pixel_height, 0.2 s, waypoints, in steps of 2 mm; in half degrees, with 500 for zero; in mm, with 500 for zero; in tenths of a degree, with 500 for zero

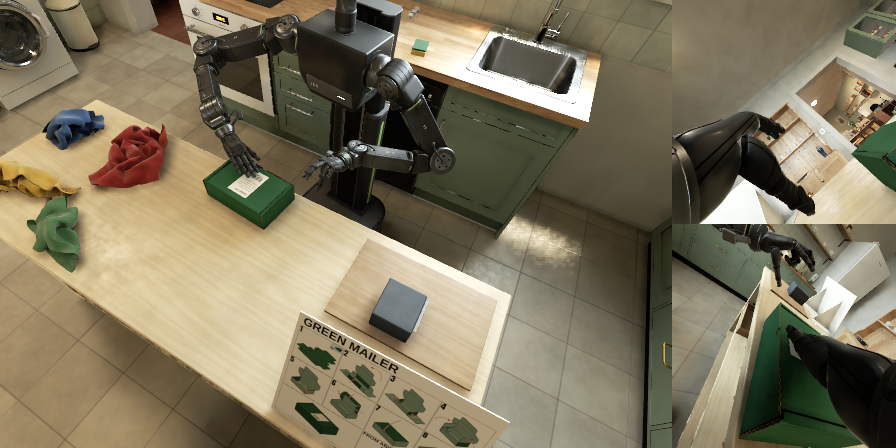R -271 893 888, 12 99 -12, 60 -17 -78, 25, tips 46 87 62, 22 120 82, 4 129 86, -15 121 83, -33 103 72. L -32 812 744, -55 43 -72, 33 90 29, 81, tips 13 11 103, 20 -89 104, 6 -90 105, -8 -34 55, -18 -33 50. Base. Camera 1769, 4 81 59, 100 -5 0

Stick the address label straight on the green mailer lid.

R244164438502500500499t500500500i500502496m500500500r500501499l500500500 L312181479499500500500t500500500i500500500m500500500r500500500l500500500 B500499500
